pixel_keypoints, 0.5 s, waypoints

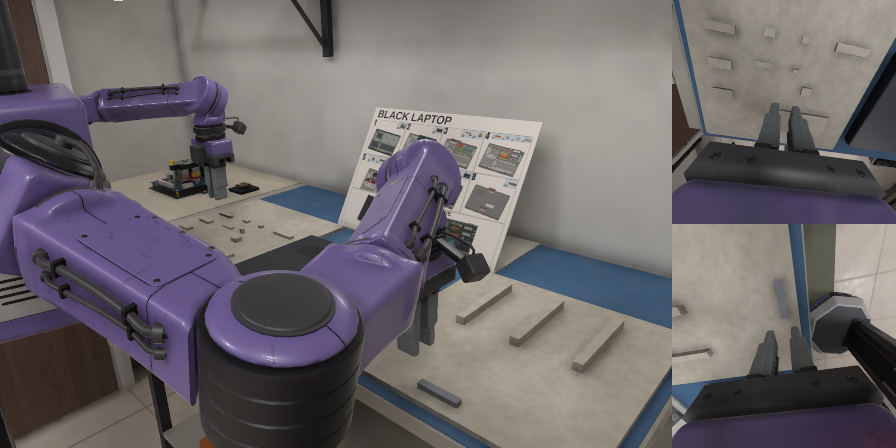R 102 145 663, 4 93 35, -71 28 -64, 21. L -266 -70 1171, 4 94 35, 69 23 -68, 16. Base. Camera 445, -4 -94 -35

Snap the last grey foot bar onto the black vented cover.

R597579479604697480585719479 L375373501386454501377450500 B500500500
